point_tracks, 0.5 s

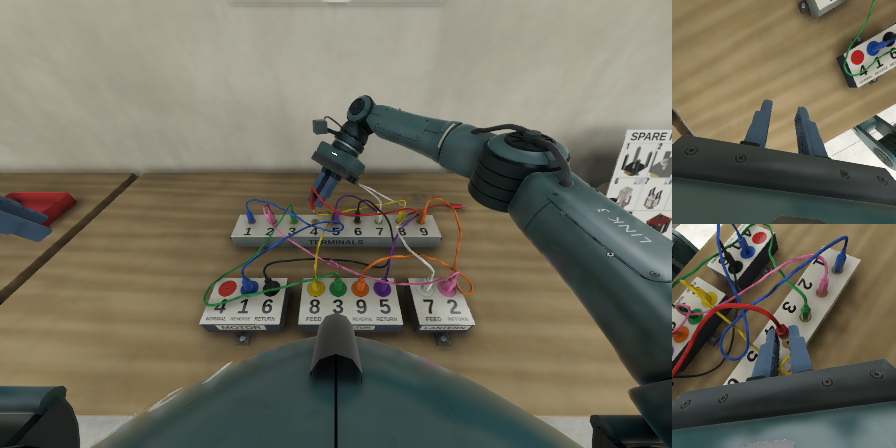R -45 -56 514, -51 84 17, -69 -52 50, 14. L -420 1 310, 22 48 85, 74 48 -47, 30. Base. Head 0 46. Camera 432, 0 -70 -72
0: (342.5, 152.0, 0.494)
1: (320.2, 202.2, 0.506)
2: (310.7, 195.3, 0.522)
10: (-145.6, 161.4, 0.208)
11: (33.4, 232.5, 0.298)
12: (29.4, 215.2, 0.321)
base: (0.000, 0.000, 0.000)
head: (0.000, 0.798)

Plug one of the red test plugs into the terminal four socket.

0: (342.8, 161.9, 0.509)
1: (319.1, 209.1, 0.524)
2: (313.6, 204.9, 0.533)
10: (-145.2, 161.4, 0.208)
11: (33.6, 232.6, 0.298)
12: (29.5, 215.3, 0.321)
head: (0.002, 0.797)
